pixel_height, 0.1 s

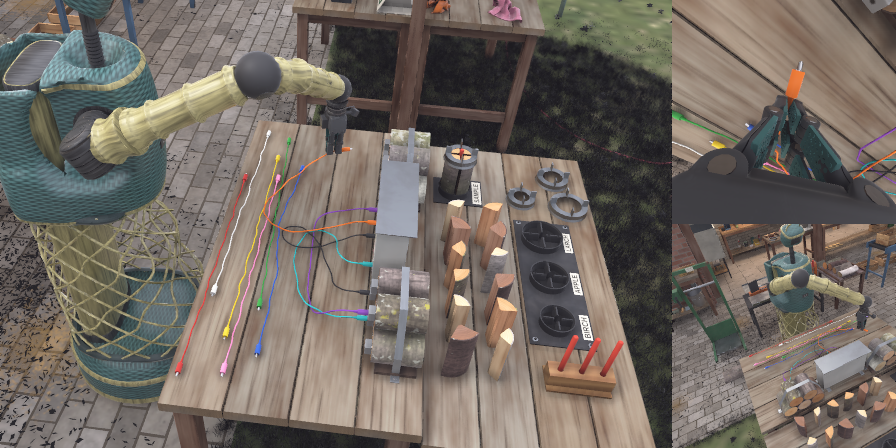R 50 1289 1777, -1 100 0, 24 0 -97, 5. Base. Camera 1405, 3 68 74, 100 -5 0

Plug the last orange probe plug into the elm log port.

R348156096500528499495 B500500500
